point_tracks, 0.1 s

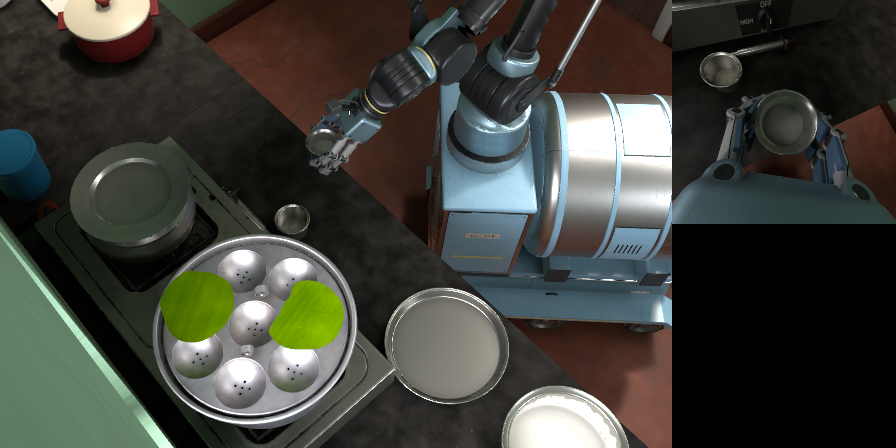R -32 -149 1519, -61 48 63, -14 -85 51, 58. Camera 1317, -2 -51 -86
0: (356.2, 117.4, 1.444)
1: (322.1, 166.0, 1.499)
2: (317.0, 135.8, 1.539)

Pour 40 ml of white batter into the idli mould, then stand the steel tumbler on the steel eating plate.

0: (355.9, 115.2, 1.435)
1: (320.4, 156.6, 1.500)
2: (317.8, 141.1, 1.521)
